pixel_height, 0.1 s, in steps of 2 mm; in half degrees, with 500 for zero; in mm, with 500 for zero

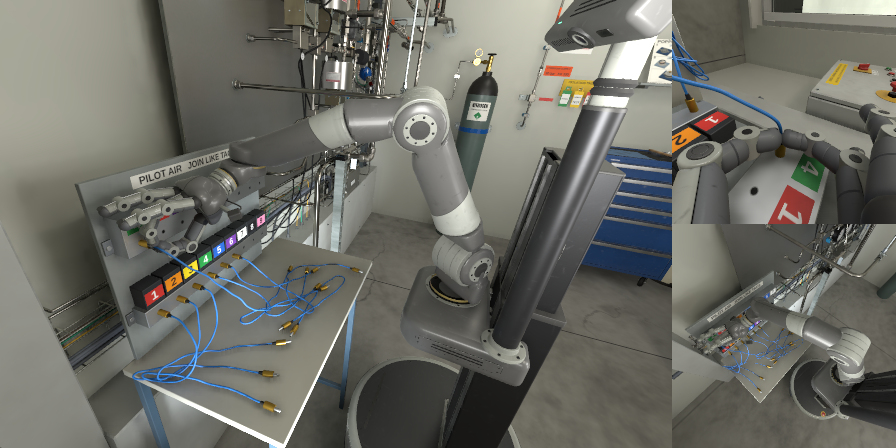R -337 320 506, -51 46 -73, -16 -88 -44, 0, tips 0 -15 159, 30 96 176, 0 7 162, -30 96 175. Camera 1353, 3 45 89, 100 -6 0

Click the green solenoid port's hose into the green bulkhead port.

R153244517500500500543t500473514i500523485m500533514r500523486
